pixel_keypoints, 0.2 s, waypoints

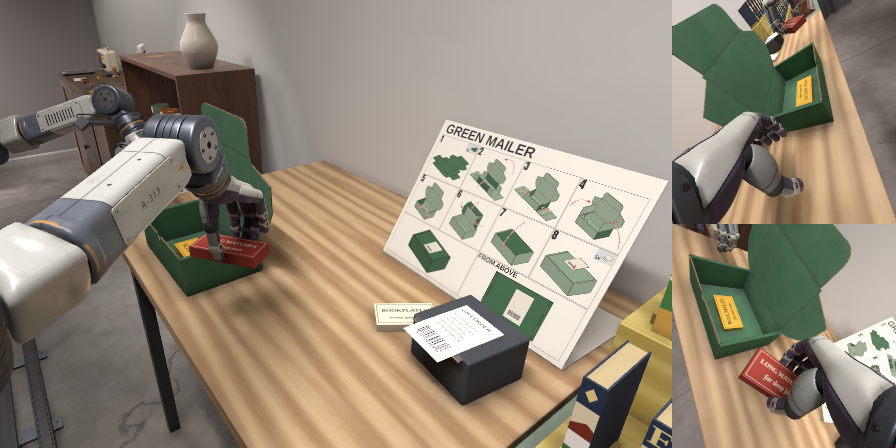R -170 31 742, 1 90 44, 28 -42 86, 48, tips 15 13 124, 21 76 125, 4 76 125, -13 75 122, -28 90 109. L -417 -81 1084, 6 91 41, -86 -15 48, 70, tips 15 -4 125, 21 -89 126, 4 -90 125, -13 -90 122, -27 -89 109. Base. Camera 1293, 0 -90 -44

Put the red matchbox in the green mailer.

R373409551371521559391501535t500513499i500493499m500496499r500498500l500500500 L311372500311444498335450501t500500500i500500500m500500500r500500500l499497499 B500500500
